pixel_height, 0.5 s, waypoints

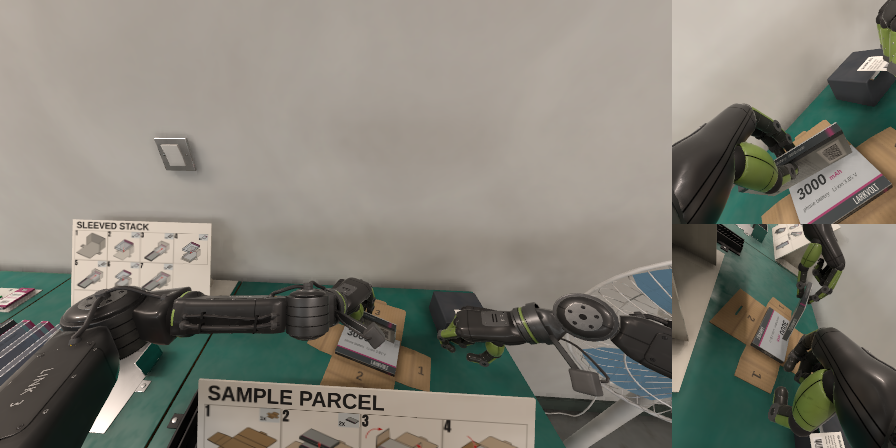R 257 477 271, -13 99 6, -90 -14 41, 11, tips 17 29 107, 18 65 108, 6 44 74, -10 40 66, -22 39 60. L 65 450 352, 24 95 20, -48 30 -83, 8, tips 15 -33 125, 24 -56 125, 6 -55 126, -10 -42 56, -22 -42 51. Base. Camera 587, 0 51 86, 100 0 0

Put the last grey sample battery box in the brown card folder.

R458354111500500500501t501500500i500500500m500500500r500500501l500500500 L371318106503484497492t502478492i498509496m499512494r500500500l500500500 B500500500
